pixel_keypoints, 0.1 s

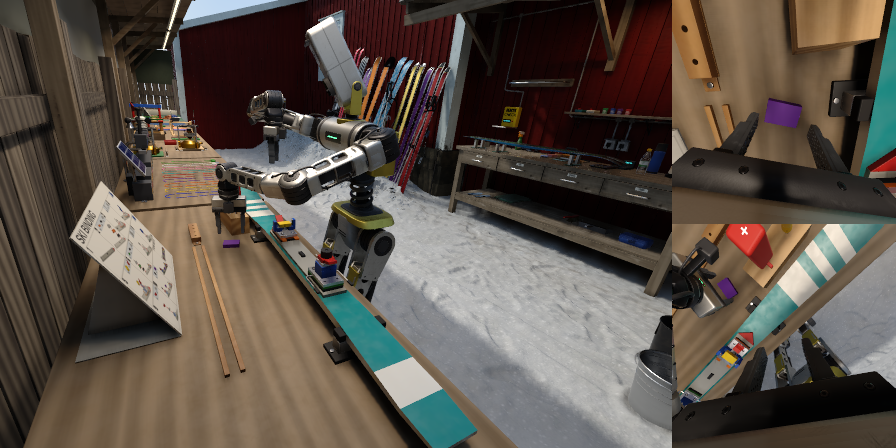R -234 -245 1220, -6 93 36, 6 -36 93, 49. L -374 20 1156, -6 93 36, 98 -2 21, 68. Base. Camera 515, 6 -93 -36

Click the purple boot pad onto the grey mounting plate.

R437352500435404500440399500 L393468506408515506382516506 B500500500
